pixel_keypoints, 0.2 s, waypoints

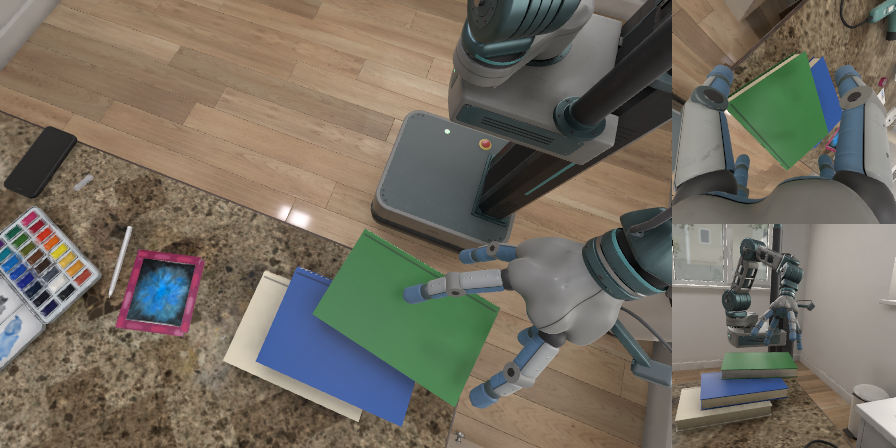R 181 120 412, -41 49 77, -90 -37 -24, 160, tips 0 -93 158, 93 0 158, 0 93 158, -93 0 158. Camera 588, 0 -28 -96

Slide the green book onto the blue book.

R725590503688666503579604501t500500500i500500500m500500500r500500500
